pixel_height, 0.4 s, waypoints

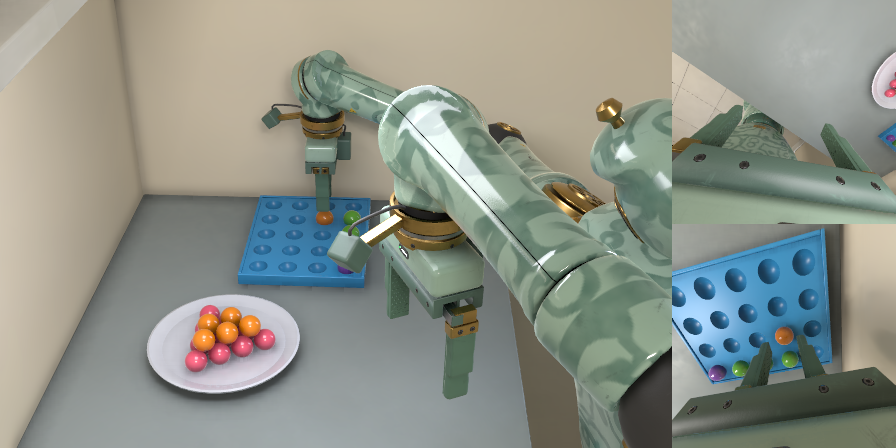R -31 751 1273, 0 100 0, 7 0 100, 36. L 74 531 637, 0 100 0, -36 0 93, 110. Base. Camera 813, -1 53 85, 100 1 0

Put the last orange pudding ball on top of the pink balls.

R323207040500501500500 L424341282 B500500500
